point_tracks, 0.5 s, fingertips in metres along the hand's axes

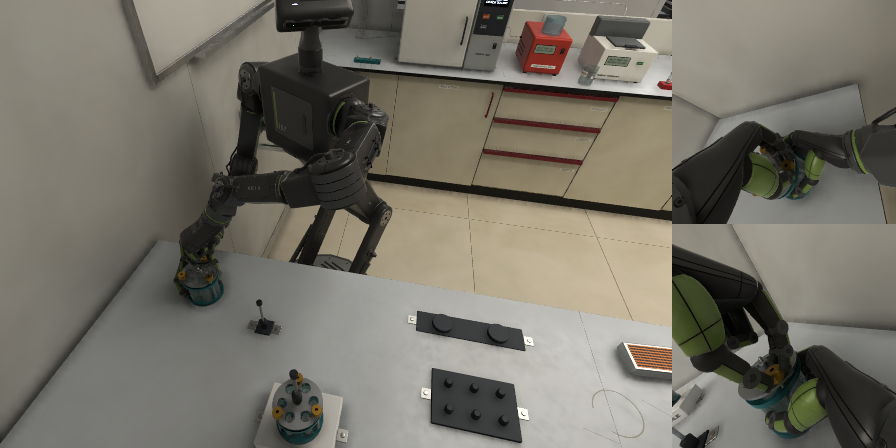R -347 158 973, 43 83 -34, -85 25 -46, 72, tips 15 10 125, 21 104 125, 4 91 126, -13 93 122, -27 93 108. L -343 85 960, -1 73 68, 92 -26 28, 9, tips 15 -35 124, 24 -59 125, 6 -59 125, -10 -41 59, -22 -41 53. Base. Camera 824, 1 -73 -69
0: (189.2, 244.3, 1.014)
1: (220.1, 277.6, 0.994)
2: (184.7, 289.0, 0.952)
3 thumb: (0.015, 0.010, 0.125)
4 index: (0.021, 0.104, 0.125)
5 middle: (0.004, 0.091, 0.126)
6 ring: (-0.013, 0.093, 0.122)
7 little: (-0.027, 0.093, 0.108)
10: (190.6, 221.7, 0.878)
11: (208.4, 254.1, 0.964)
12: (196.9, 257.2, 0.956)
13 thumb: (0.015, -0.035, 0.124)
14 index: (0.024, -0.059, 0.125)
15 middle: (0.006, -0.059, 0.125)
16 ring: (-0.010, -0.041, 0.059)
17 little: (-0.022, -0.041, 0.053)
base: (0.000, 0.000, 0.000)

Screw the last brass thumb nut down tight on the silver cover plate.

0: (189.7, 244.2, 1.014)
1: (217.8, 278.7, 0.991)
2: (188.1, 288.1, 0.955)
3 thumb: (0.014, 0.035, 0.122)
4 index: (0.022, 0.092, 0.128)
5 middle: (0.003, 0.081, 0.124)
6 ring: (-0.013, 0.091, 0.122)
10: (189.9, 221.3, 0.878)
11: (205.4, 255.7, 0.959)
12: (198.0, 254.7, 0.961)
13 thumb: (0.016, -0.054, 0.117)
14 index: (0.022, -0.051, 0.122)
15 middle: (0.006, -0.050, 0.120)
16 ring: (-0.010, -0.042, 0.056)
17 little: (-0.022, -0.042, 0.051)
